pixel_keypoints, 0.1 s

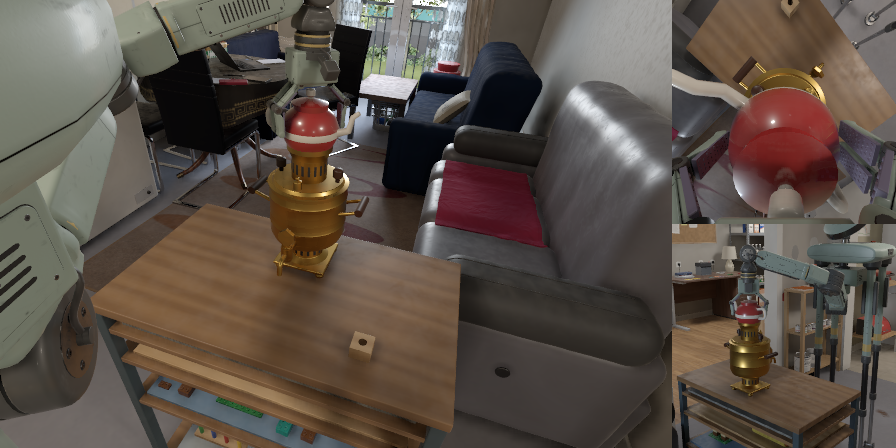R -51 -185 721, -6 83 56, -88 21 -41, 120. Base. Camera 583, 6 -83 -56

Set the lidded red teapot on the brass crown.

R475258495505350495440361495 B500500500
